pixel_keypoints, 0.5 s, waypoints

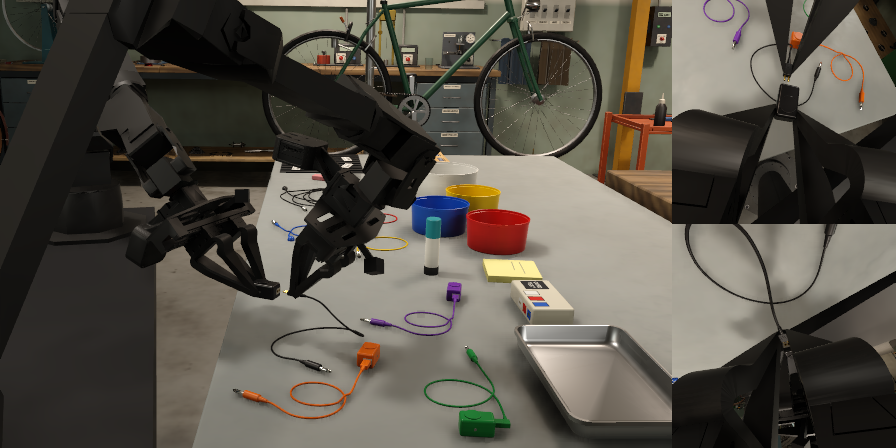R -42 67 792, -57 71 41, -39 20 -90, 7. L -95 69 813, 60 79 -12, -44 20 -88, 17. Camera 345, 1 -96 -27

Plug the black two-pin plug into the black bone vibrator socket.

R523474500462584498454592503 L355465500408595503423584498
